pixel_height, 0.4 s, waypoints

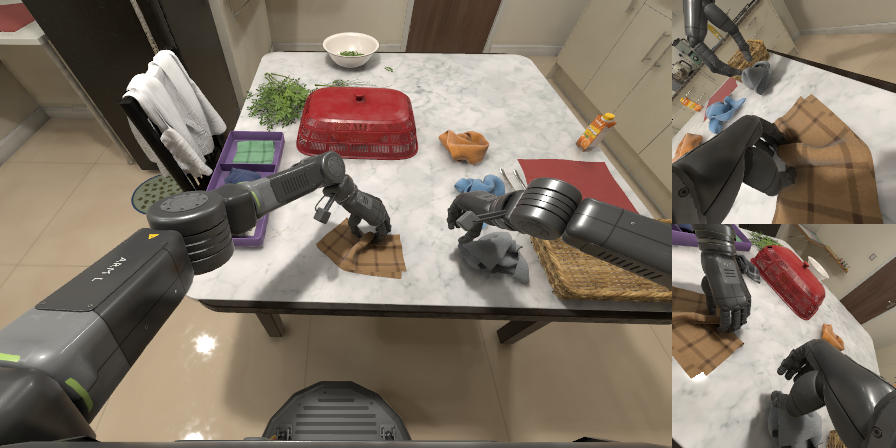R 266 527 372, 0 100 0, -20 0 98, 25, tips 15 27 124, 21 67 126, 4 67 125, -13 68 122, -28 70 110. L 78 627 431, 3 100 0, -98 3 21, 31, tips 14 -26 123, 21 -72 125, 4 -72 125, -13 -72 122, -27 -74 109. Base. Head 0 52. Camera 642, 0 80 60, 100 0 0

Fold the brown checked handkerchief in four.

R458230115500500500501t500500500i500500500m500500500r500499500l500500500 L365236009500500500491t501491498i500506499m500503499r500504500l500504500 B500500500 E499499
